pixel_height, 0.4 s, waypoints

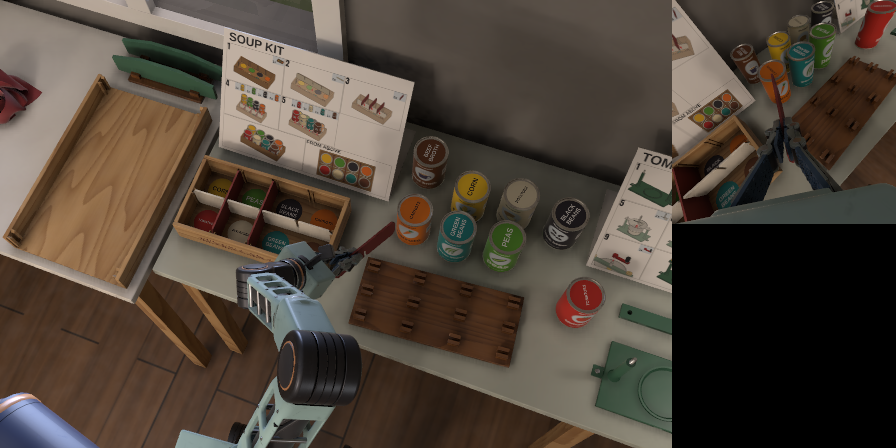R -50 1430 544, 55 71 44, 63 -1 -77, 3. Camera 1575, -5 92 40, 100 6 0

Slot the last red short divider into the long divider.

R292227135499442501497
